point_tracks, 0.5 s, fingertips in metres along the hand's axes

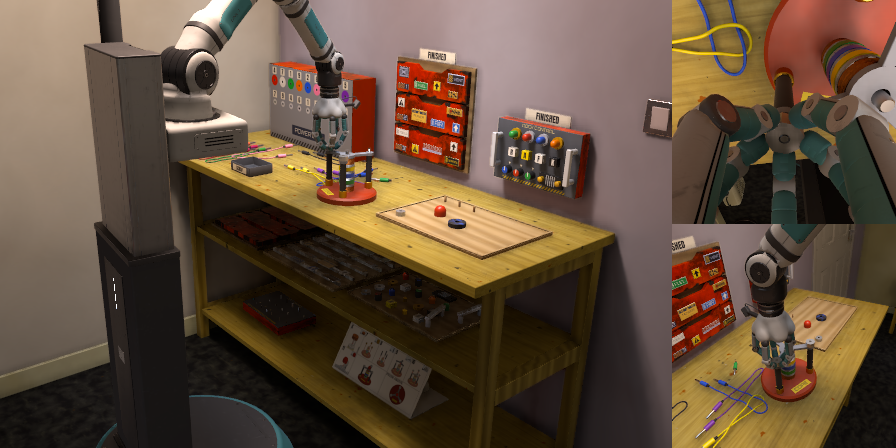R -21 -248 2252, -1 94 34, -40 31 -86, 22, tips 0 -19 147, 19 -6 147, 12 15 146, -11 16 147, -18 -6 146. Base. Camera 704, 1 -94 -35
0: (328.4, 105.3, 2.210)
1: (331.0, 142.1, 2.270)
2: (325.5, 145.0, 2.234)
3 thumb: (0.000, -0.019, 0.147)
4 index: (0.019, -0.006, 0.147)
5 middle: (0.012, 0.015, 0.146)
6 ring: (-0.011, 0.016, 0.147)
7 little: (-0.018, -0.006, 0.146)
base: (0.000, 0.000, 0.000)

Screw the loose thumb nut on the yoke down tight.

0: (328.2, 104.6, 2.210)
1: (330.1, 141.2, 2.272)
2: (326.0, 144.6, 2.230)
3 thumb: (0.000, -0.021, 0.146)
4 index: (0.021, -0.007, 0.147)
5 middle: (0.012, 0.017, 0.146)
6 ring: (-0.012, 0.017, 0.147)
7 little: (-0.021, -0.007, 0.145)
